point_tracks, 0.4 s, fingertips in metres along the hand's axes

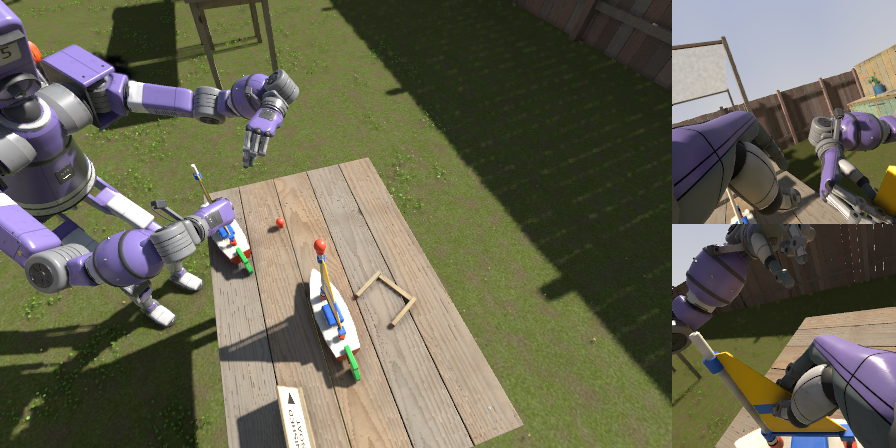R -327 -48 887, -39 -17 90, 87 -38 31, 0, tips 15 40 124, 24 51 125, 8 52 125, -10 43 56. L -214 -152 808, -31 92 25, -1 -27 96, 15, tips 15 -26 125, 15 -68 125, 6 -43 74, -10 -40 66. Base. Camera 812, -1 -62 -79
0: (216.5, 211.3, 0.778)
1: (209.7, 206.4, 0.884)
2: (217.1, 203.7, 0.890)
3 thumb: (0.015, 0.040, 0.124)
4 index: (0.024, 0.051, 0.125)
5 middle: (0.008, 0.052, 0.125)
6 ring: (-0.010, 0.043, 0.056)
10: (260.1, 111.8, 0.778)
11: (249.5, 160.3, 0.824)
12: (246.1, 161.5, 0.791)
13 thumb: (0.015, -0.026, 0.125)
14 index: (0.015, -0.068, 0.125)
15 middle: (0.006, -0.043, 0.074)
16 ring: (-0.010, -0.040, 0.066)
base: (0.000, 0.000, 0.000)

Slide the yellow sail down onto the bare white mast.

0: (216.4, 211.1, 0.778)
1: (209.7, 206.2, 0.883)
2: (217.0, 203.5, 0.889)
3 thumb: (0.015, 0.038, 0.124)
4 index: (0.024, 0.053, 0.125)
5 middle: (0.008, 0.053, 0.125)
6 ring: (-0.010, 0.042, 0.057)
10: (260.1, 111.8, 0.778)
11: (249.5, 160.3, 0.825)
12: (246.1, 161.5, 0.791)
15 middle: (0.006, -0.043, 0.075)
